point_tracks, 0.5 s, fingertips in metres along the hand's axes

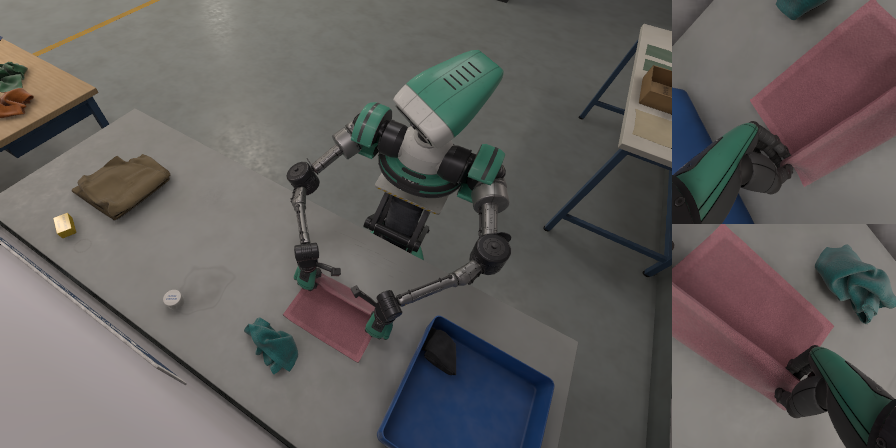R -63 186 1214, 28 1 96, -41 91 11, 0, tips 16 42 123, 22 56 125, 4 54 124, -13 51 122, -27 54 110. L 140 310 1136, 27 1 96, 43 -90 -11, 0, tips 15 -43 122, 21 -57 126, 4 -55 124, -12 -52 122, -27 -54 109. Base. Camera 1161, 5 -57 -82
0: (305.0, 280.7, 1.099)
1: (318.4, 272.9, 1.213)
2: (316.1, 277.9, 1.215)
3 thumb: (0.016, 0.042, 0.123)
4 index: (0.022, 0.056, 0.125)
5 middle: (0.004, 0.054, 0.124)
6 ring: (-0.013, 0.051, 0.122)
7 little: (-0.027, 0.054, 0.110)
10: (371.1, 326.8, 1.021)
11: (378.5, 313.9, 1.135)
12: (375.8, 319.1, 1.138)
13 thumb: (0.015, -0.043, 0.122)
14 index: (0.021, -0.057, 0.126)
15 middle: (0.004, -0.055, 0.124)
16 ring: (-0.012, -0.052, 0.122)
17 little: (-0.027, -0.054, 0.109)
base: (0.000, 0.000, 0.000)

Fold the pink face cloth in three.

0: (302.6, 287.0, 1.106)
1: (317.5, 275.8, 1.217)
2: (315.4, 280.7, 1.222)
3 thumb: (0.017, 0.054, 0.118)
4 index: (0.021, 0.049, 0.122)
5 middle: (0.004, 0.053, 0.123)
10: (366.6, 335.7, 1.035)
11: (376.0, 319.0, 1.146)
12: (373.5, 324.0, 1.150)
13 thumb: (0.017, -0.054, 0.118)
14 index: (0.020, -0.048, 0.122)
15 middle: (0.004, -0.054, 0.124)
